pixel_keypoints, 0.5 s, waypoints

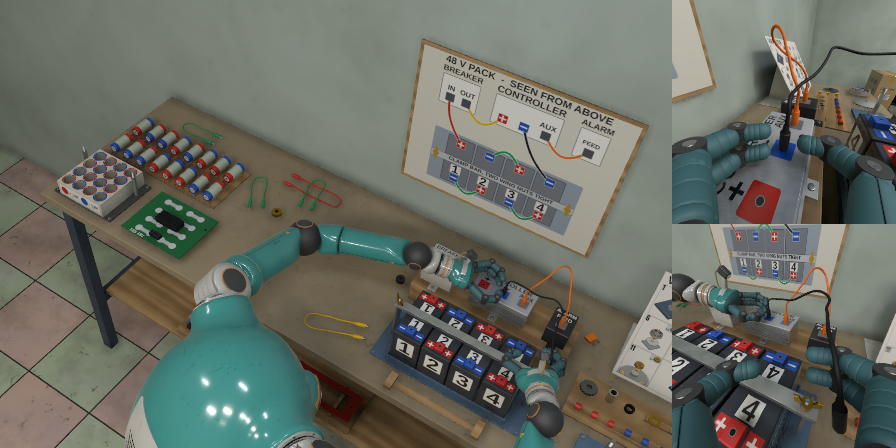R 447 293 1683, 12 -42 90, 99 7 -9, 42, tips 0 -30 129, 12 29 130, -12 29 131. L 427 164 1873, 93 36 2, -25 70 -66, 25, tips 0 21 130, 12 -20 131, -12 -21 131. Base. Camera 1603, 5 -68 -73

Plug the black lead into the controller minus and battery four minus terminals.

R699737500678687500708690500t500500500i500500500m500500500 L627571500669603503670589498t500494500i500509500m500511500 B500500500
